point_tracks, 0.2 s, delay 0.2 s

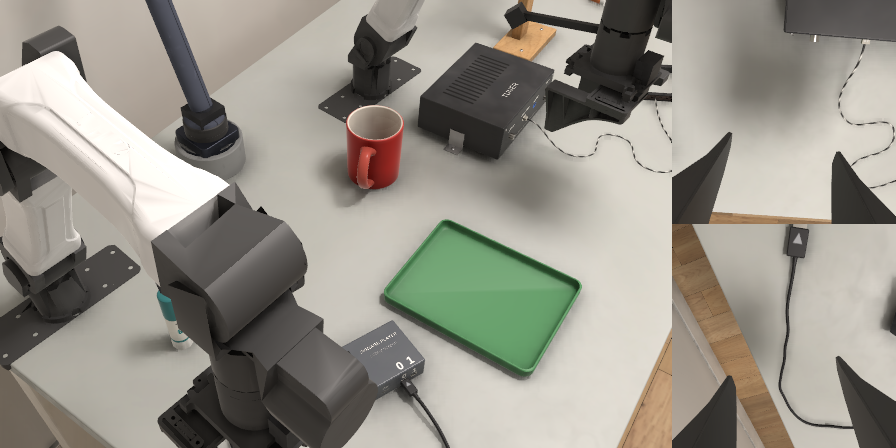R -95 173 620, -1 68 73, 68 -53 51, 75. L 305 -152 912, 3 70 71, 68 -54 50, 75. Camera 695, -1 -68 -73
0: (214.2, 340.8, 0.532)
1: (188.4, 451.7, 0.596)
2: (268.3, 380.8, 0.644)
10: (586.0, 26.9, 0.826)
11: (582.7, 92.8, 0.936)
12: (546.1, 125.3, 0.888)

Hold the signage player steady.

0: (226.3, 331.8, 0.544)
1: (199.8, 429.0, 0.619)
2: (290.3, 375.4, 0.651)
